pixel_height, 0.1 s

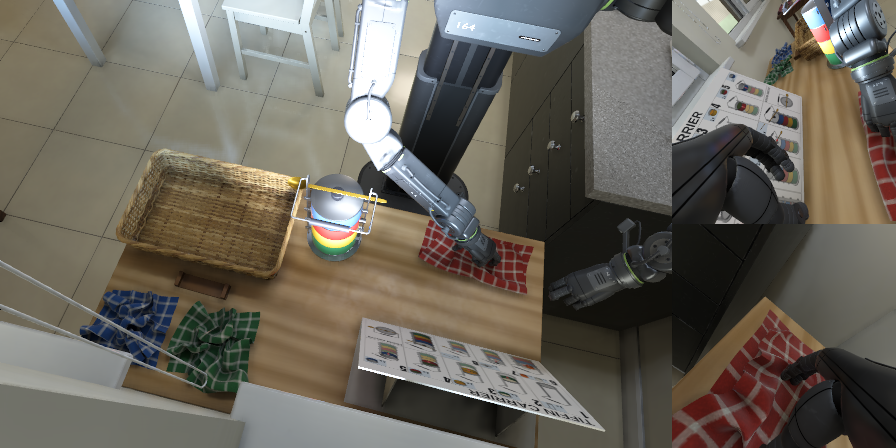R 394 1056 412, 0 100 0, 94 0 -35, 80, tips 13 -7 104, 20 84 105, 6 88 105, -8 34 56, -18 32 50. L 500 866 261, 0 100 0, 96 0 27, 30, tips 13 -18 104, 20 -60 105, 5 -60 105, -8 -34 55, -18 -33 50. Base. Camera 1069, 4 91 42, 100 -4 0

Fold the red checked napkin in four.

R473252019500500500496t500505501i500498501m500498501r500500500l500500500 L564290203500500500501t500500500i500500500m500500500r500500499l500500500 B500500500
